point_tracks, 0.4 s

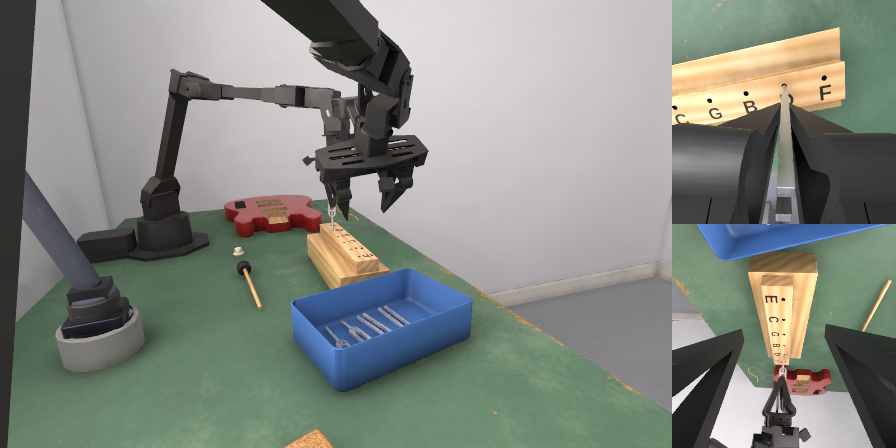R 44 -25 556, -6 70 72, -94 20 -28, 60. L -4 -47 768, 3 96 27, -3 -27 96, 4. Camera 302, -4 -96 -27
0: (374.5, 138.9, 0.470)
1: (387.1, 201.9, 0.567)
2: (339.1, 211.9, 0.545)
10: (330.8, 142.0, 0.735)
11: (332.8, 199.2, 0.780)
12: (333.1, 201.6, 0.756)

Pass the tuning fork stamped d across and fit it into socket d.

0: (374.6, 138.6, 0.470)
1: (387.1, 201.7, 0.567)
2: (339.1, 211.6, 0.545)
10: (330.3, 142.1, 0.735)
11: (332.1, 199.5, 0.777)
12: (332.3, 201.5, 0.758)
